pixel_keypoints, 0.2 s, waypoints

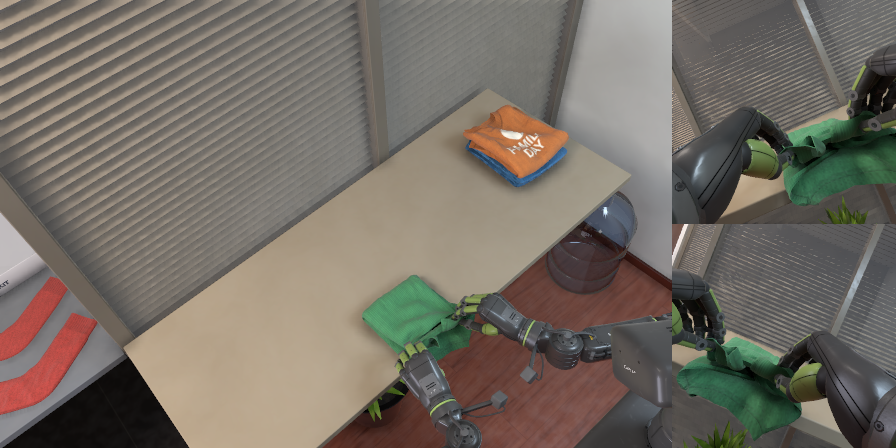R 277 211 1366, -63 19 76, -52 -83 -22, 0, tips 16 43 122, 22 58 126, 4 57 125, -13 51 122, -27 54 110. L 177 275 1328, -11 -21 97, 51 83 24, 0, tips 17 -43 122, 21 -58 125, 4 -56 125, -12 -51 122, -28 -53 110. Base. Camera 1290, -12 -60 -79

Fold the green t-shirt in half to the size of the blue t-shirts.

R667630497624642497620631497t500508497i499491497m500498499r500500500l500500500 L595721497582691497578679497t500492497i500509497m499502499r500500500l500500500
